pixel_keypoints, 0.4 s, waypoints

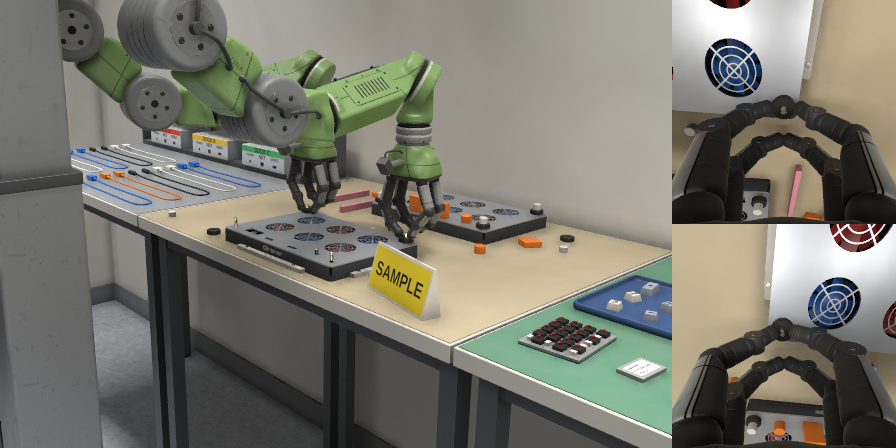R 130 8 1263, 1 96 28, -77 -17 61, 10, tips 19 -13 144, 18 13 145, -18 6 143, -18 -6 143. L -44 -41 1458, 0 96 28, -70 -20 69, 19, tips 18 17 146, 18 -18 147, -18 -6 142, -18 6 142. Base. Camera 382, 1 -97 -26

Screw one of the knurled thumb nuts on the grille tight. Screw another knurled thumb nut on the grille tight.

R580408490579515489579510490t500507497i500484493m500493496r500507496 L478380491480468488479473491t500486495i500521492m500508497r500492497 B500500500
